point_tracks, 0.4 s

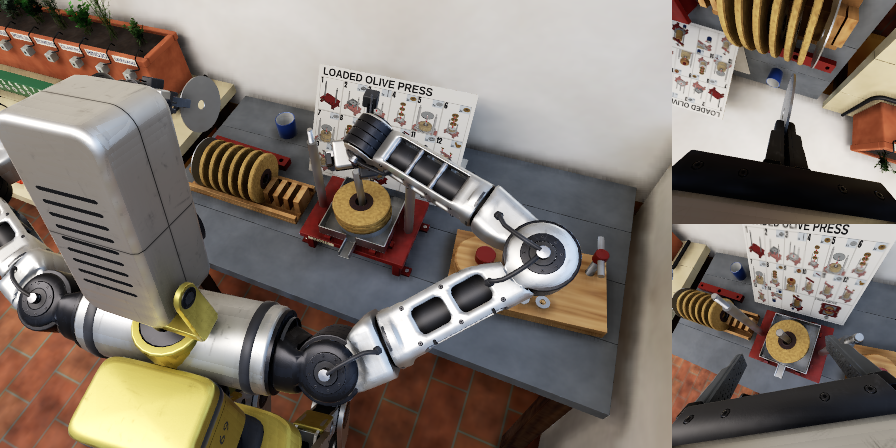R 53 -123 896, 2 2 100, 99 -14 -1, 110. L -368 -292 1112, 46 -13 88, -87 -26 42, 3. Base. Camera 999, -9 -58 -81
0: (365.2, 148.7, 0.776)
1: (329.1, 164.4, 0.897)
2: (395.4, 155.1, 0.895)
10: (141.3, 96.3, 1.006)
11: (179.1, 101.0, 1.116)
12: (186.0, 102.5, 1.107)
base: (0.000, 0.000, 0.000)

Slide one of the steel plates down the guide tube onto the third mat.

0: (365.2, 148.8, 0.776)
1: (329.1, 164.5, 0.897)
2: (395.4, 155.1, 0.895)
10: (164.6, 85.9, 0.960)
11: (209.0, 88.6, 1.058)
12: (214.5, 88.1, 1.046)
